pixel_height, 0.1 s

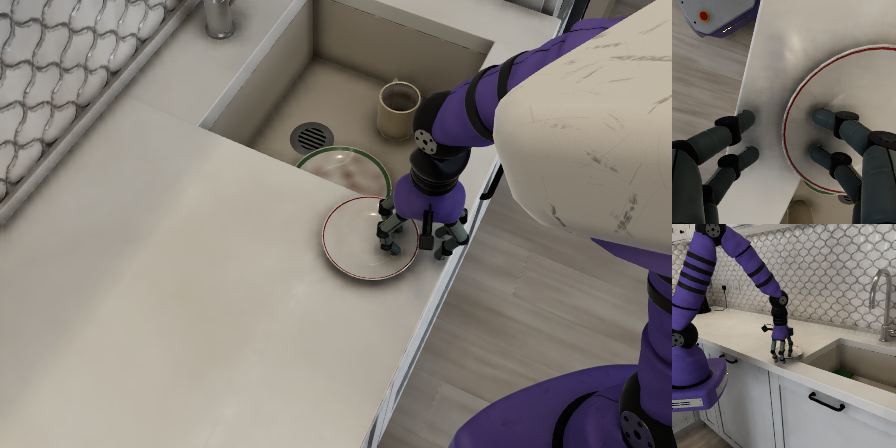R 135 878 522, -1 100 0, -99 -1 12, 46, tips 18 -31 147, 18 31 147, -18 31 146, -18 -31 147. Camera 1100, 2 85 53, 100 -2 0

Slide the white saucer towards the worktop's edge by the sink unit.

R434234223500500499499t500500500i500500500m500499501r500500500
